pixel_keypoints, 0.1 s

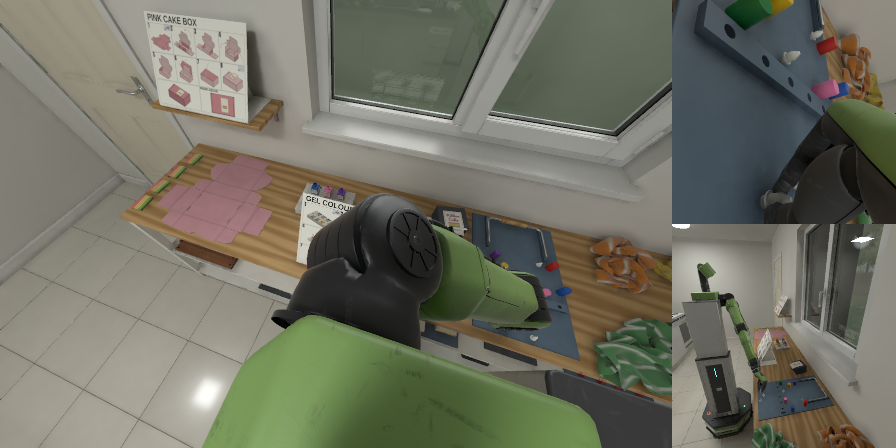R 582 346 762, 28 80 52, 80 -50 34, 1, tips 15 34 124, 16 57 126, 6 44 70, -10 40 62. Base. Head -72 56. Camera 1603, 0 -56 -83

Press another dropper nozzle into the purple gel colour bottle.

R673618499668651501669648497t501507499i501494498m500500497r500501498 B500500500
